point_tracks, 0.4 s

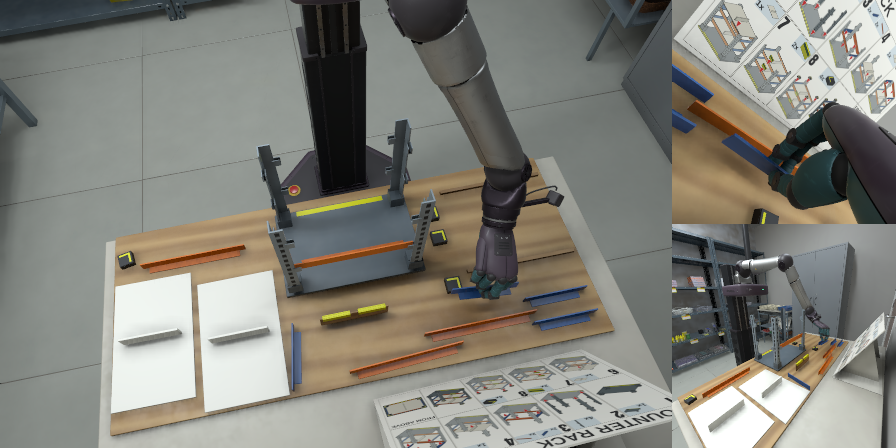R 293 121 954, -14 62 78, 6 79 -61, 0, tips 15 38 124, 24 52 126, 7 53 125, -10 41 59, -22 41 53. Base. Camera 992, -5 -47 -88
0: (511.8, 250.0, 0.861)
1: (484.5, 281.0, 0.960)
2: (487.1, 289.9, 0.948)
3: (0.015, 0.038, 0.124)
4: (0.024, 0.052, 0.126)
5: (0.007, 0.053, 0.125)
6: (-0.010, 0.041, 0.059)
7: (-0.022, 0.041, 0.053)
base: (0.000, 0.000, 0.000)

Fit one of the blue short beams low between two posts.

0: (517.6, 222.1, 0.858)
1: (487.5, 251.1, 0.962)
2: (486.5, 259.6, 0.951)
3: (0.016, 0.046, 0.122)
4: (0.023, 0.048, 0.124)
5: (0.006, 0.049, 0.123)
6: (-0.011, 0.042, 0.058)
7: (-0.022, 0.041, 0.052)
